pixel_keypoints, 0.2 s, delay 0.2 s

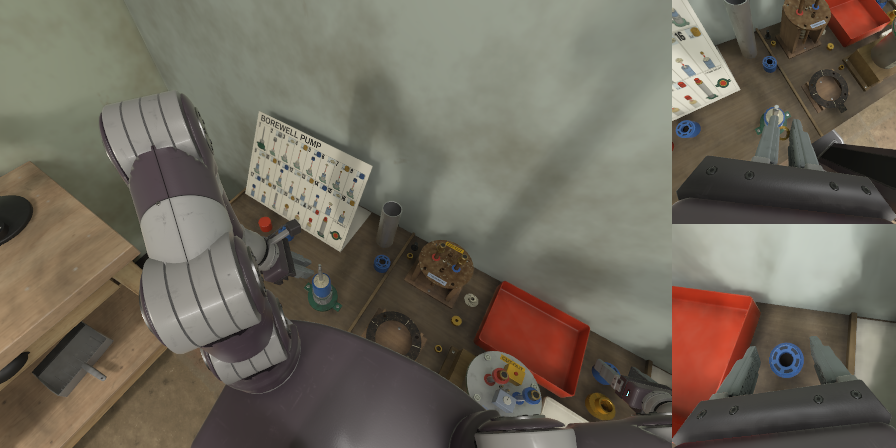R 721 374 794, 17 -14 98, 97 19 -14, 70. L -73 106 740, 56 33 76, 28 79 -54, 18. Base. Head 24 56. Camera 924, 0 -56 -83

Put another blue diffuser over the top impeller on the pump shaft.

R808766528 L448534527483562527481546521 B500500500
